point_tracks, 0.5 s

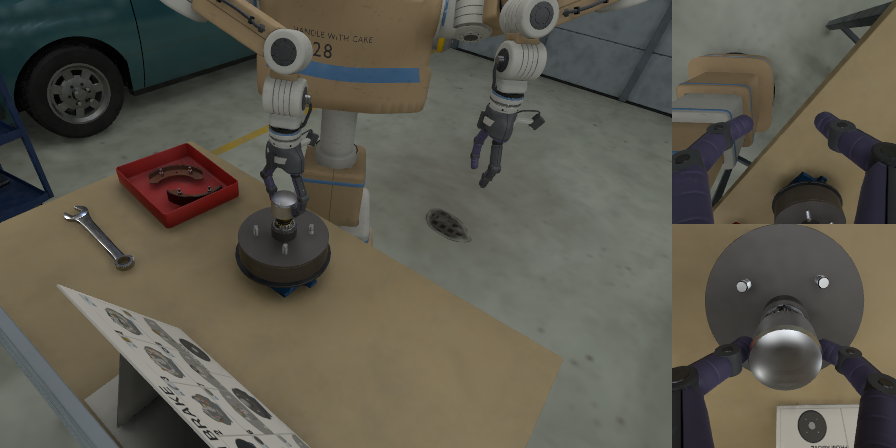R -107 -43 891, -9 75 65, 73 49 -47, 47, tips 0 -31 145, 0 33 146. L 305 -111 915, -9 76 65, 2 65 -76, 50, tips 0 33 146, 0 -33 147. Base. Camera 744, 8 -75 -65
0: (283.9, 152.6, 0.813)
1: (272.5, 194.9, 0.907)
2: (294.5, 210.2, 0.875)
3: (0.000, -0.031, 0.145)
4: (0.000, 0.033, 0.146)
10: (497.2, 119.1, 0.838)
11: (483.3, 180.2, 0.889)
12: (474.2, 161.7, 0.942)
13: (0.000, 0.033, 0.146)
14: (0.000, -0.033, 0.147)
base: (0.000, 0.000, 0.000)

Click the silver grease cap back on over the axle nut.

0: (284.2, 156.4, 0.821)
1: (275.2, 199.6, 0.912)
2: (292.3, 211.5, 0.887)
3: (0.000, 0.003, 0.131)
4: (0.000, -0.018, 0.121)
10: (497.2, 119.2, 0.838)
11: (483.2, 180.2, 0.889)
12: (474.2, 161.8, 0.942)
